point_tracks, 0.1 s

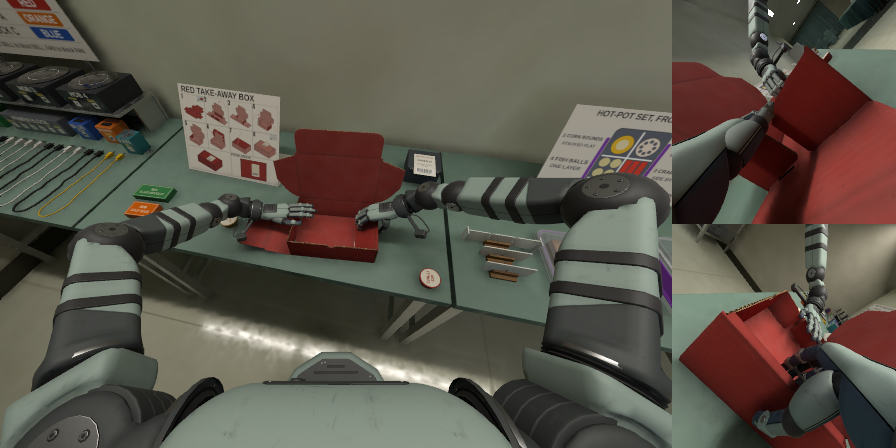R 104 16 686, -19 55 81, -97 -22 -8, 50, tips 13 8 104, 18 71 105, 4 71 106, -10 70 102. L -136 5 736, 48 46 75, -87 36 34, 24, tips 46 -87 62, 22 -120 81, 4 -128 86, -15 -122 81. Base. Head 0 54. Camera 1431, 0 -59 -81
0: (383.3, 203.8, 0.589)
1: (379.8, 230.6, 0.689)
2: (357.8, 225.6, 0.683)
3: (0.013, 0.008, 0.104)
4: (0.018, 0.071, 0.105)
5: (0.004, 0.071, 0.106)
6: (-0.010, 0.070, 0.102)
10: (268.1, 205.4, 0.646)
11: (288.3, 226.8, 0.743)
12: (299.2, 222.1, 0.728)
13: (0.046, -0.087, 0.062)
14: (0.022, -0.120, 0.081)
15: (0.004, -0.128, 0.086)
16: (-0.015, -0.122, 0.081)
base: (0.000, 0.000, 0.000)
head: (0.001, 0.942)

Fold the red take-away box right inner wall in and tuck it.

0: (378.9, 205.7, 0.599)
1: (379.2, 232.0, 0.697)
2: (357.3, 228.1, 0.696)
4: (0.018, 0.070, 0.105)
5: (0.003, 0.070, 0.106)
10: (268.5, 207.6, 0.652)
11: (287.7, 229.3, 0.749)
12: (299.5, 224.2, 0.733)
13: (0.053, -0.084, 0.062)
14: (0.023, -0.120, 0.081)
15: (0.004, -0.129, 0.086)
16: (-0.016, -0.120, 0.083)
base: (0.000, 0.000, -0.001)
